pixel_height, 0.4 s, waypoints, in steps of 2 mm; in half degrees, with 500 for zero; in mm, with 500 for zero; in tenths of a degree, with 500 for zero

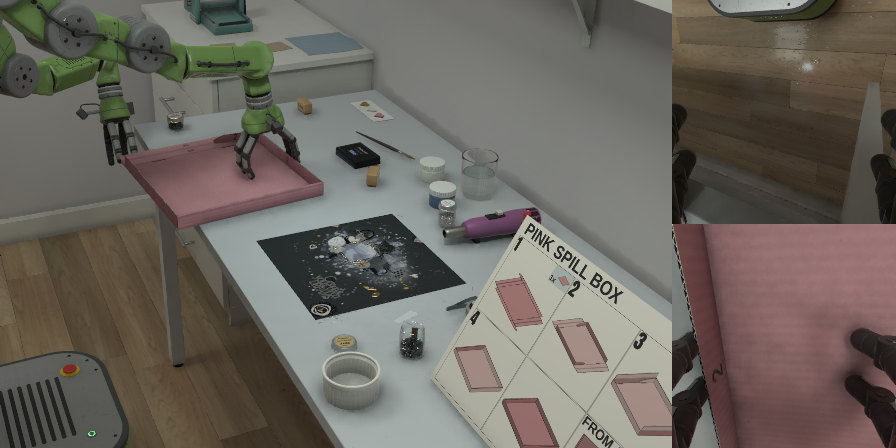R -145 878 1916, 11 99 6, -86 12 -49, 100, tips 18 -62 149, 18 53 147, -18 53 147, -18 -62 149. L -520 939 2071, 18 90 -39, -37 43 83, 126, tips 18 74 146, 18 -74 147, -18 -74 146, -18 74 147. Base. Camera 1651, 1 48 88, 100 -1 0

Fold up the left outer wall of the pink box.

R268168380501501499472t500511500i500482500m500481500r500516500 L123152365500500500500t500500500i500500500m500499500r500500500 B500500500
